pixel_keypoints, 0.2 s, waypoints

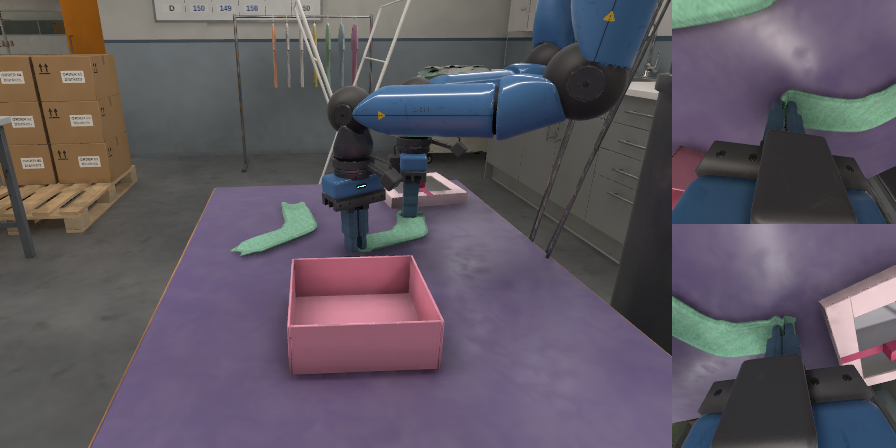R 150 -28 972, 0 93 36, 8 -36 93, 5. L 34 31 825, 5 92 39, 88 -22 43, 8. Base. Camera 340, -1 -93 -36

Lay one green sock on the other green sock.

R575394501572484498572476504 L516428501524525499513529502 B500500500
